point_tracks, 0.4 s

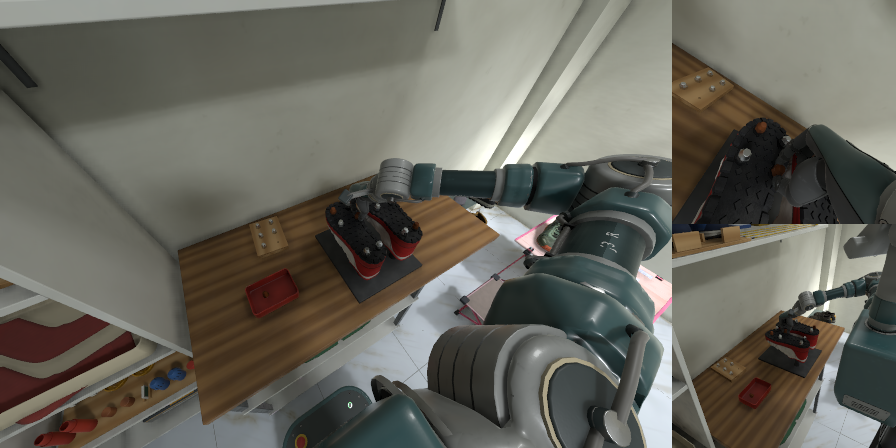R 67 -30 666, 0 65 76, -38 -70 61, 4, tips 14 33 124, 20 58 126, 7 45 63, -11 43 56, -22 41 51. Base. Head -30 49. Camera 678, 0 -65 -76
0: (360.9, 180.8, 0.576)
1: (359.2, 215.7, 0.659)
2: (355.6, 210.2, 0.674)
3: (0.014, 0.033, 0.124)
4: (0.020, 0.058, 0.126)
5: (0.007, 0.045, 0.063)
6: (-0.011, 0.043, 0.056)
7: (-0.022, 0.041, 0.051)
base: (0.000, 0.000, 0.000)
head: (-0.525, 0.855)

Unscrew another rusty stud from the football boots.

0: (360.9, 181.5, 0.575)
1: (357.6, 217.3, 0.657)
2: (357.4, 210.0, 0.676)
3: (0.014, 0.028, 0.124)
4: (0.015, 0.061, 0.125)
7: (-0.021, 0.041, 0.051)
base: (0.000, 0.000, 0.001)
